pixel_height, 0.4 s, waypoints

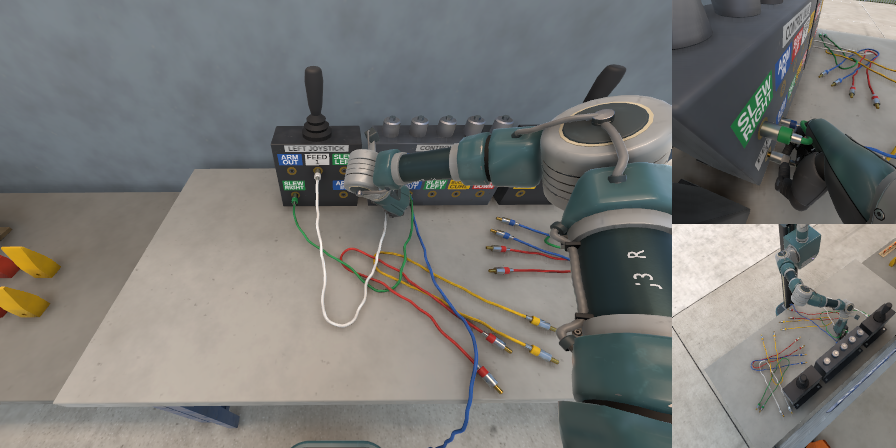R 128 482 524, -15 86 50, 99 17 0, 2, tips 16 36 106, 18 60 109, 7 45 63, -10 42 56, -22 42 50. Base. Head 0 47. Camera 520, 0 73 68, 100 0 0

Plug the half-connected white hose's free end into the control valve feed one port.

R382201039500500501498t505521486i505474481m500500500r500500500l501499501 B500500499
